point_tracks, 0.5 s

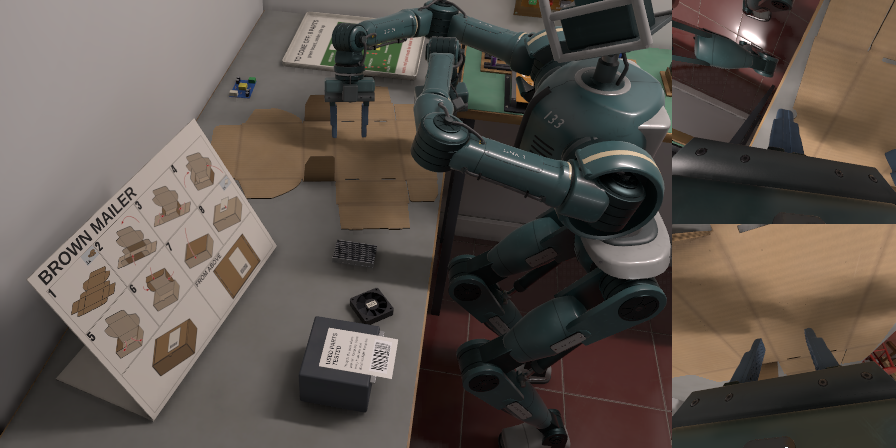R 30 -212 1535, 0 93 37, 100 -2 4, 56. L 235 -204 1524, 7 72 69, -100 8 2, 0. Base. Camera 946, 1 -73 -69
0: (348.3, 77.9, 1.491)
1: (331.6, 131.0, 1.534)
2: (364.8, 130.5, 1.536)
10: (440.4, 88.2, 1.441)
11: (434.0, 133.8, 1.524)
12: (442.7, 133.1, 1.524)
base: (0.000, 0.000, 0.000)

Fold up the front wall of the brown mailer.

0: (350.6, 95.1, 1.515)
1: (333.5, 146.6, 1.559)
2: (366.3, 146.6, 1.560)
10: (436.0, 107.4, 1.463)
11: (431.7, 151.4, 1.546)
12: (440.4, 150.5, 1.545)
